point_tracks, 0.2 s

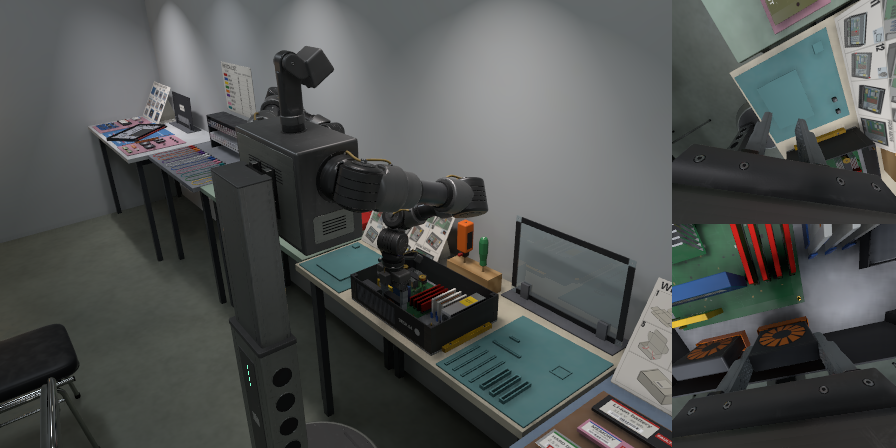R 184 242 1773, 7 91 42, 55 32 -77, 80. L -8 -55 2084, 7 90 42, 99 -3 -11, 33. Base. Camera 1054, -7 -91 -42
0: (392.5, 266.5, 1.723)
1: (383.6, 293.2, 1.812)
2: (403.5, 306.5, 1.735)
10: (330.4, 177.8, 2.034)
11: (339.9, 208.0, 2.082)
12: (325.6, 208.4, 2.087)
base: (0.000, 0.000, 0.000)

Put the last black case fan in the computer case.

0: (392.5, 268.0, 1.726)
1: (384.6, 295.3, 1.810)
2: (402.6, 307.3, 1.741)
10: (330.4, 177.8, 2.034)
11: (340.0, 208.0, 2.081)
12: (325.6, 208.4, 2.087)
